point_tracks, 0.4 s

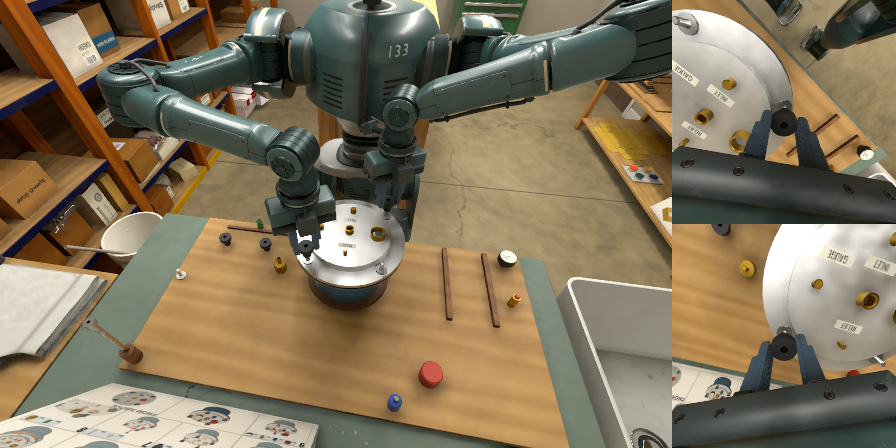R -58 40 601, 1 67 74, 94 -26 22, 28. L 114 -54 678, 1 68 74, 94 -26 23, 29. Base. Camera 676, -1 -68 -74
0: (298.7, 198.5, 0.512)
1: (292.5, 247.5, 0.596)
2: (316.8, 240.6, 0.606)
10: (395.0, 151.5, 0.590)
11: (397.7, 195.6, 0.684)
12: (377.4, 201.1, 0.673)
base: (0.000, 0.000, 0.000)

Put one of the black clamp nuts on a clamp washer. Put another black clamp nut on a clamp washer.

0: (299.3, 203.1, 0.520)
1: (294.1, 250.6, 0.604)
2: (316.1, 244.3, 0.614)
10: (394.6, 156.1, 0.598)
11: (396.4, 199.3, 0.691)
12: (378.2, 204.3, 0.681)
